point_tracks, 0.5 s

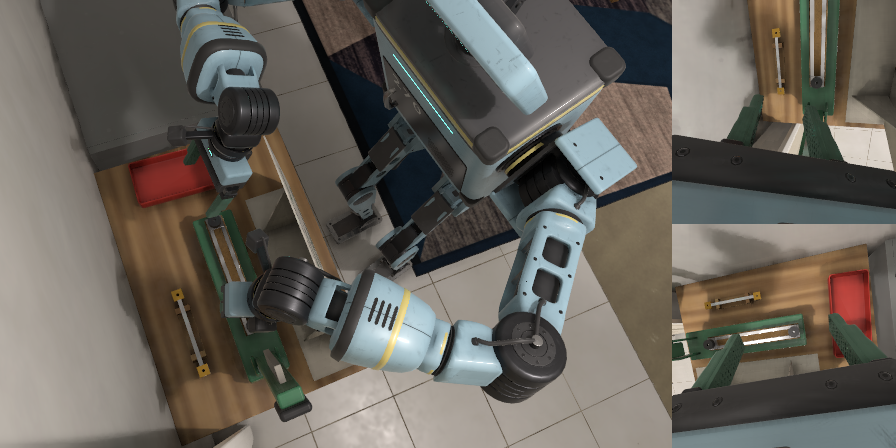R -229 -67 1021, -49 47 74, -43 -87 26, 95. L -149 132 949, -44 22 87, 90 6 44, 46. Base. Camera 1264, 12 -31 -94
0: (226.2, 144.5, 0.932)
1: (213.7, 212.8, 1.006)
2: (189.0, 155.9, 1.036)
10: (266.9, 297.7, 0.845)
11: (260.9, 306.2, 0.964)
12: (221.2, 306.1, 0.935)
base: (0.000, 0.000, 0.000)

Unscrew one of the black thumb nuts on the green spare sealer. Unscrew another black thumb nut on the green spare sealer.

0: (219.7, 161.7, 0.965)
1: (205.8, 217.9, 1.048)
2: (203.4, 169.1, 1.083)
10: (255.8, 304.1, 0.918)
11: (266.1, 319.6, 1.035)
12: (229.7, 308.8, 1.025)
